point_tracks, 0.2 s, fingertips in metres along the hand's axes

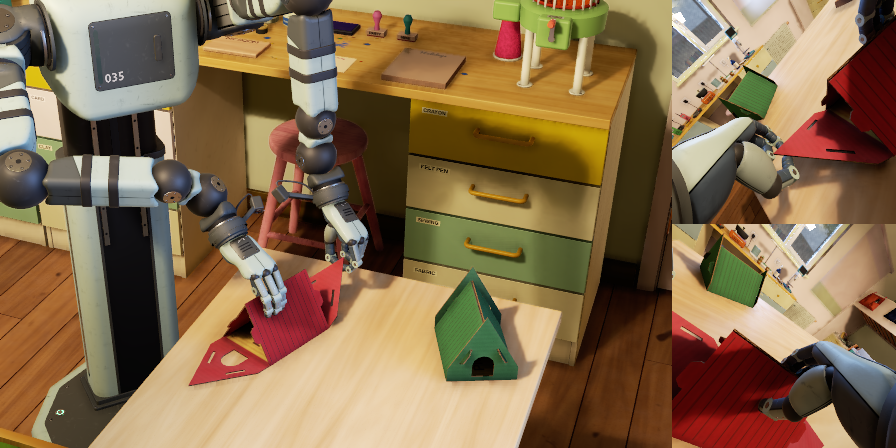R -105 125 1704, 22 89 40, 58 21 -79, 37, tips 12 11 104, 18 59 105, 3 62 105, -11 65 102. L 7 79 1828, -12 92 38, -73 -34 59, 0, tips 14 -32 89, 15 -49 90, 6 -37 55, -8 -35 50. Base. Camera 1046, 1 -86 -51
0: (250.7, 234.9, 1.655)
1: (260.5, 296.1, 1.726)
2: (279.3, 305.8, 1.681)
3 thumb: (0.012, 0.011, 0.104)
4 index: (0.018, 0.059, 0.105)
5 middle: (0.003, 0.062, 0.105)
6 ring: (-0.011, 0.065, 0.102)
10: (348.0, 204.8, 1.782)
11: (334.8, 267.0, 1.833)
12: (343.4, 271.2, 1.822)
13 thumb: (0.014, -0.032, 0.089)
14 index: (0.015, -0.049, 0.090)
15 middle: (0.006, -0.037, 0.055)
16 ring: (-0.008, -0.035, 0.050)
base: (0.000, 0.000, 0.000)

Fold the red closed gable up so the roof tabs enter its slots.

0: (250.8, 235.2, 1.656)
1: (263.0, 297.7, 1.721)
2: (276.9, 304.8, 1.687)
3 thumb: (0.013, 0.020, 0.103)
4 index: (0.017, 0.055, 0.104)
5 middle: (0.004, 0.058, 0.104)
6 ring: (-0.011, 0.064, 0.102)
10: (348.1, 197.9, 1.775)
11: (329.3, 262.0, 1.816)
12: (338.0, 266.3, 1.804)
13 thumb: (0.014, -0.034, 0.089)
14 index: (0.015, -0.047, 0.089)
15 middle: (0.006, -0.038, 0.054)
16 ring: (-0.008, -0.036, 0.049)
